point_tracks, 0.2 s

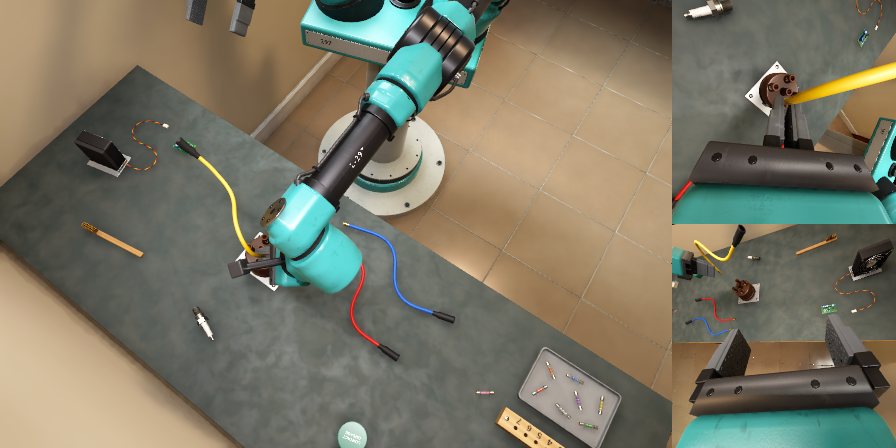R -224 -378 864, -28 93 25, -87 -35 34, 94. L -118 58 831, -56 4 83, 2 -100 6, 5. Camera 938, -2 -40 -92
0: (230.0, -47.9, 0.834)
1: (239.9, 27.2, 0.844)
2: (192.3, 14.7, 0.883)
10: (302.9, 256.3, 0.732)
11: (269.9, 248.0, 0.832)
12: (269.5, 262.1, 0.831)

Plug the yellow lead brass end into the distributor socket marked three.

0: (230.0, -47.9, 0.834)
1: (239.9, 27.2, 0.844)
2: (192.3, 14.8, 0.883)
10: (299.2, 255.7, 0.736)
11: (267.5, 250.0, 0.837)
12: (265.6, 261.2, 0.834)
